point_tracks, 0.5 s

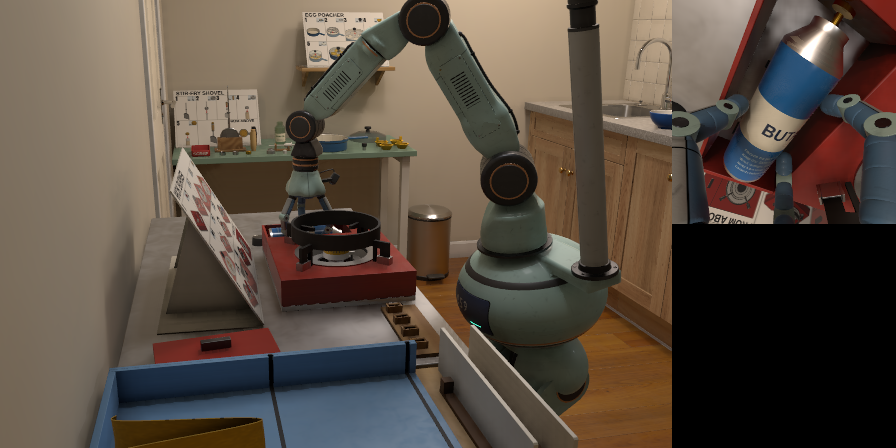R -72 17 1559, -1 96 29, 21 28 -94, 76, tips 0 -45 147, 40 24 147, -40 23 147. Base. Camera 535, 0 -96 -29
0: (304.5, 180.7, 1.525)
1: (301.2, 224.5, 1.604)
2: (308.0, 236.4, 1.514)
3: (0.000, -0.045, 0.147)
4: (0.040, 0.024, 0.147)
5: (-0.040, 0.023, 0.147)
base: (0.000, 0.000, 0.000)

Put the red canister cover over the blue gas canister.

0: (302.8, 144.0, 1.486)
1: (300.1, 192.9, 1.544)
2: (304.0, 198.4, 1.495)
3: (0.000, -0.026, 0.147)
4: (0.021, 0.012, 0.147)
5: (-0.020, 0.011, 0.147)
